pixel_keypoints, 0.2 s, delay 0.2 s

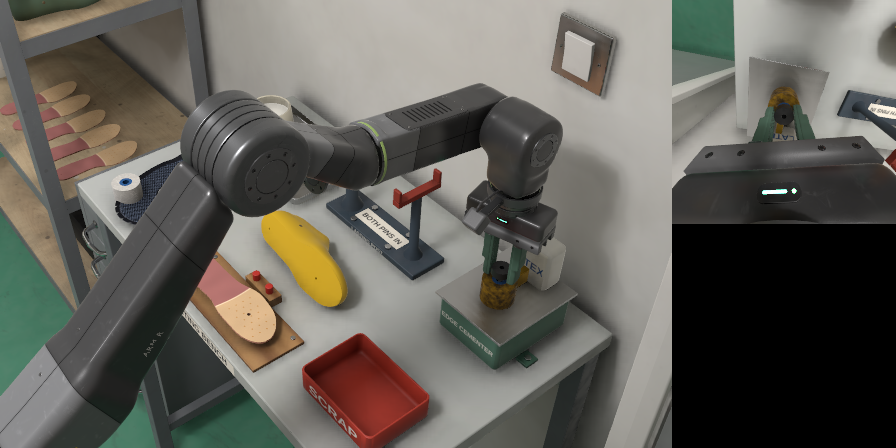R 231 63 1177, 1 75 66, -80 -39 46, 26. Base. Camera 953, -1 -75 -66

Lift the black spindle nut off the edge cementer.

R674468500677562512650570488 B500500500
